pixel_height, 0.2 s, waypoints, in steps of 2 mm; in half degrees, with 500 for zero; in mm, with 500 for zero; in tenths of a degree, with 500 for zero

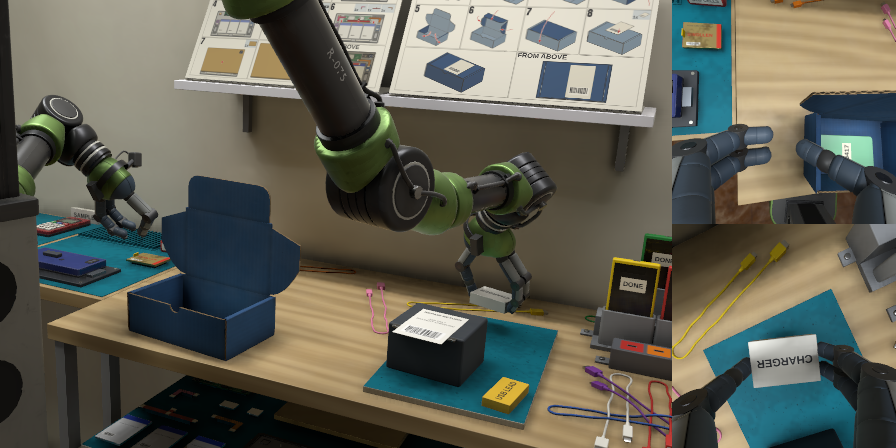R 292 413 1198, 19 96 20, 73 0 -69, 65, tips 0 -40 145, 12 41 146, -12 43 146. L -341 349 1259, 30 90 31, 84 -9 -54, 22, tips 0 20 130, 12 -19 130, -12 -19 131. Base. Camera 1308, 1 24 97, 100 -5 0

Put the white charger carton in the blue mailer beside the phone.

R469286459500498500485t500508499i500489499m500498500 L136234479500500500500t500500500i500500500m500500500 B500500500
